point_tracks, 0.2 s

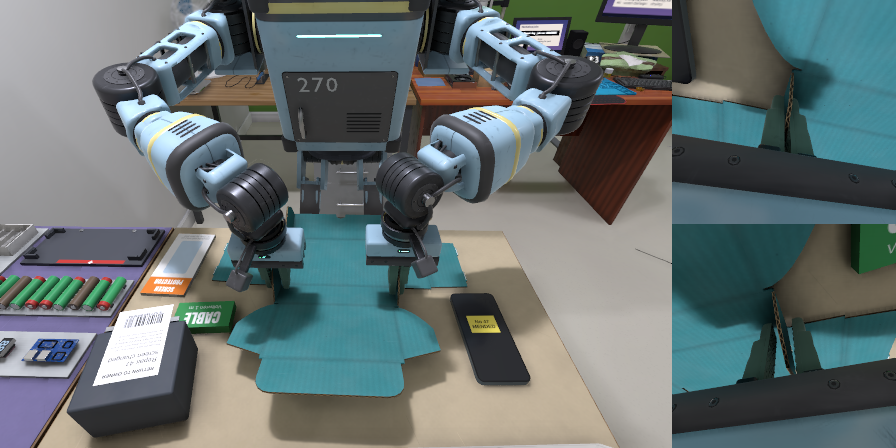R -103 100 619, 3 65 76, -100 -1 5, 18. L 106 108 606, 3 77 63, -100 -1 5, 2. Base. Camera 1293, -1 -79 -62
0: (264.5, 237.6, 0.527)
1: (287.7, 279.5, 0.618)
2: (266.3, 279.0, 0.620)
10: (401.9, 232.7, 0.530)
11: (389.1, 284.8, 0.606)
12: (402.1, 285.0, 0.605)
base: (0.000, 0.000, 0.000)

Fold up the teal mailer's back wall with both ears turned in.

0: (266.0, 228.5, 0.537)
1: (288.7, 271.0, 0.627)
2: (267.6, 270.6, 0.629)
10: (399.3, 214.5, 0.567)
11: (389.5, 278.5, 0.612)
12: (401.0, 278.7, 0.611)
